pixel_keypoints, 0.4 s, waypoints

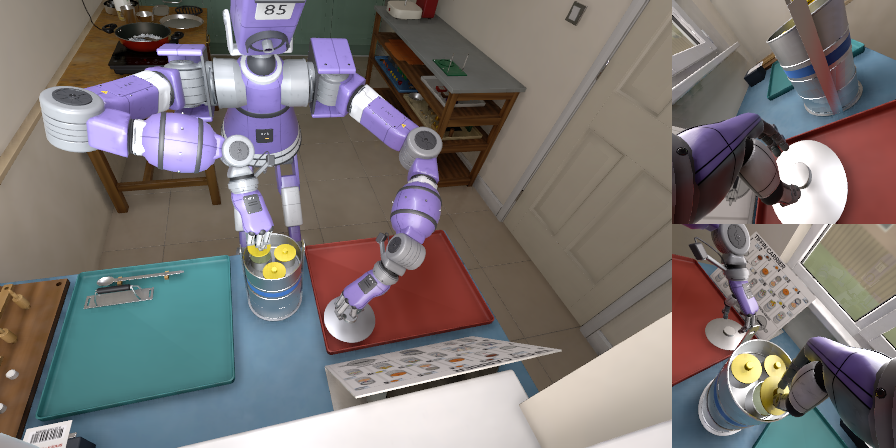R -185 47 832, -19 71 68, 52 66 -54, 2, tips 16 34 124, 17 57 126, 6 45 63, -10 43 56. L 45 219 909, -10 68 73, 85 -32 41, 52, tips 15 -14 124, 24 -81 125, 6 -80 125, -10 -40 67. Base. Camera 879, 10 -68 -73

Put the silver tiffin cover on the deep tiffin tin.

R425476504422528502424534506t503518494i502483493r500500500 L522589509527616509503635506t500500500i501501500m500500500r500500500 B500500500
